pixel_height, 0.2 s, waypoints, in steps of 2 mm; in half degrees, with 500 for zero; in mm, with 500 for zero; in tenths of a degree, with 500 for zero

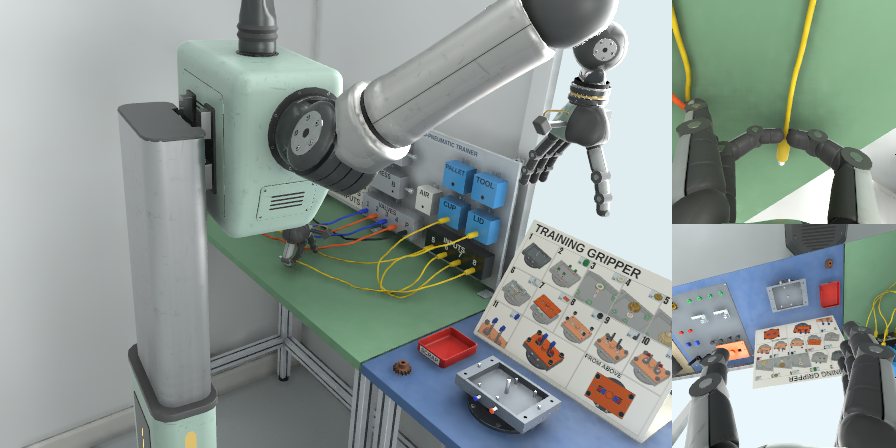R 407 370 977, 0 100 0, -49 0 87, 126, tips 0 -75 145, 23 74 147, 0 74 147, -23 74 147. L -64 831 1515, -4 100 9, -38 6 -92, 1, tips 0 12 127, 23 -89 140, 0 -7 129, -23 -86 141. Base. Camera 1707, 3 42 91, 100 -6 0

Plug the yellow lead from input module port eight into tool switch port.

R566189668t500500500i500500500m500500500 L293257445500500500499t500492496i500502501m500514491r500507504 B500500500
